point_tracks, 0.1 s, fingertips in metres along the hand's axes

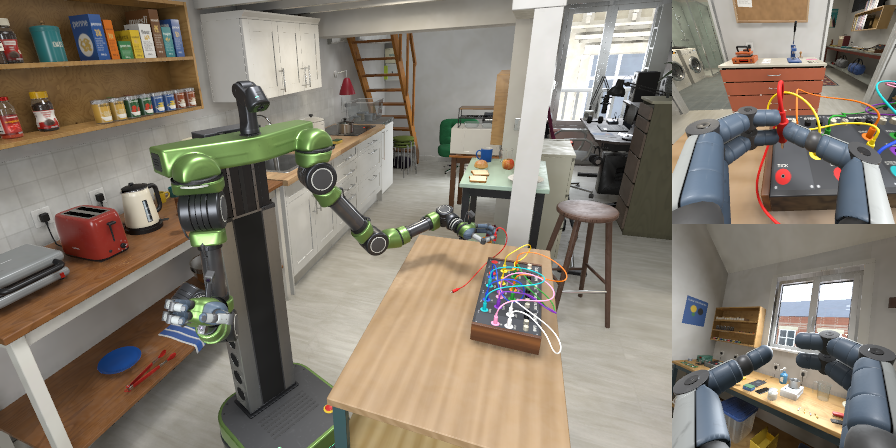R -265 170 740, 8 -13 -99, -99 -16 -6, 22, tips 0 -20 130, 12 19 130, -12 19 131. L 636 53 1592, 90 24 -37, -44 46 -77, 2, tips 0 8 125, 12 -11 130, -12 -11 130. Base. Camera 877, -5 -92 -39
0: (206.0, 310.0, 0.858)
1: (202.1, 317.3, 0.741)
2: (179.3, 314.0, 0.738)
3 thumb: (0.000, -0.020, 0.130)
4 index: (0.012, 0.019, 0.130)
5 middle: (-0.012, 0.019, 0.131)
10: (465.0, 228.8, 1.636)
11: (495.4, 237.7, 1.583)
12: (496.2, 235.0, 1.600)
13 thumb: (0.000, 0.008, 0.125)
14 index: (0.012, -0.011, 0.130)
15 middle: (-0.012, -0.011, 0.130)
base: (0.000, 0.000, 0.000)

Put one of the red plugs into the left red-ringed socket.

0: (206.0, 310.1, 0.858)
1: (202.1, 317.3, 0.741)
2: (179.3, 314.0, 0.738)
3 thumb: (0.000, -0.020, 0.129)
10: (466.9, 238.1, 1.662)
11: (496.3, 247.3, 1.597)
12: (497.6, 244.8, 1.611)
13 thumb: (0.000, -0.010, 0.112)
14 index: (0.012, 0.005, 0.119)
15 middle: (-0.012, 0.007, 0.118)
